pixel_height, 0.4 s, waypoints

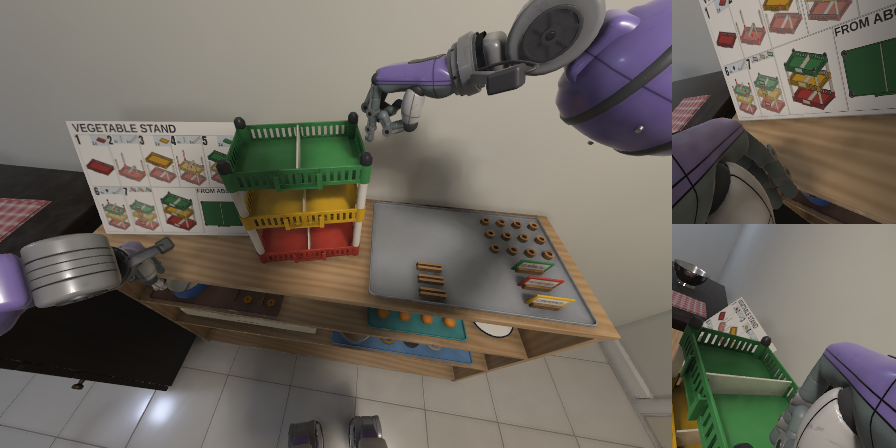R 61 194 361, -32 94 11, -77 -33 55, 0, tips 21 44 81, 17 48 125, 6 43 75, -10 40 66. L -368 430 217, 0 100 0, 70 0 -72, 26, tips 15 -26 124, 23 -68 125, 6 -67 126, -10 -40 66. Base. Head -4 50. Camera 528, 0 76 64, 100 0 0

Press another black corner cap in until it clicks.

R361110334501501501500t500500500i500500500m500500500r500500501 L158277097500500500499t500500500i499501500r500500500 B500500500 E500500
